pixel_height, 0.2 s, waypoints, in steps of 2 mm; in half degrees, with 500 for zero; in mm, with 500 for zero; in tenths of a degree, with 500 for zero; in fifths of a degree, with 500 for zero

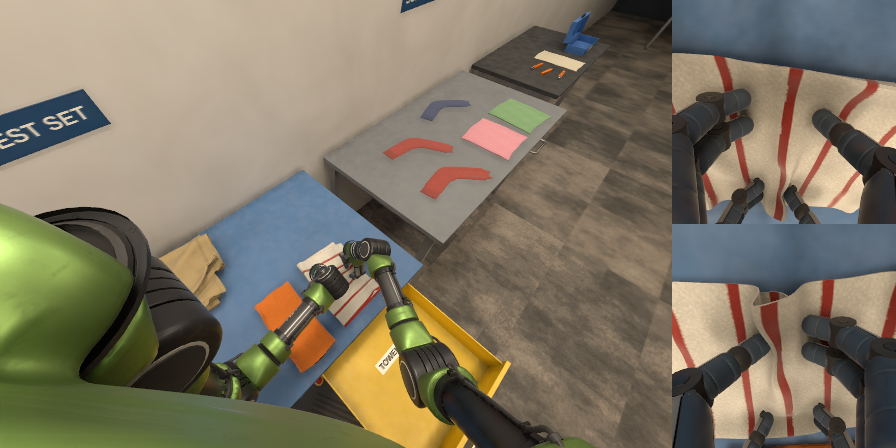R 53 897 413, -8 99 -7, 63 0 -77, 23, tips 0 -19 142, 12 22 144, -12 21 145. L -36 895 341, 9 99 7, -63 0 78, 46, tips 0 31 145, 12 -33 146, -12 -31 146. Base. Head 20 55. Camera 1713, 0 82 57, 100 0 0

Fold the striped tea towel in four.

R349269407500500500501t500498502i500499501m500499501 L325287408501500500483t500490498i500508499m500508499 B500500500
